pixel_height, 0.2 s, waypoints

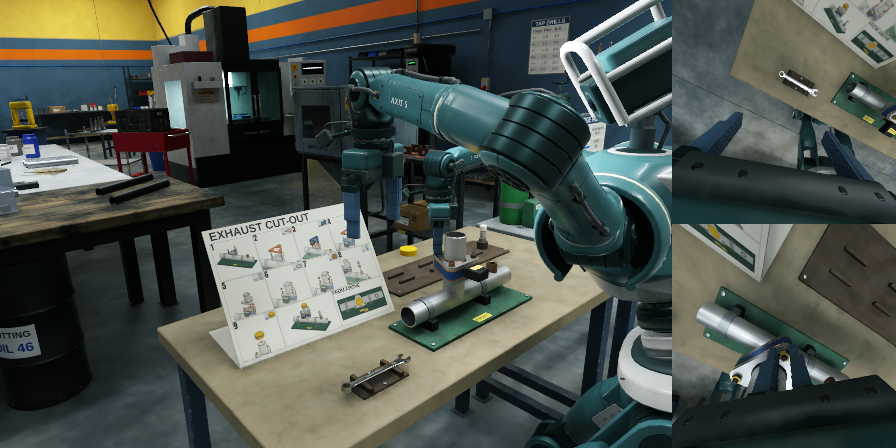R 237 401 1118, 1 100 0, 14 0 99, 16. L 55 219 751, 0 100 0, 60 0 80, 110. Base. Camera 554, -1 28 96, 100 4 0

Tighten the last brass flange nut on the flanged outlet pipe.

R437247153500542500495 L374220335 B500500500
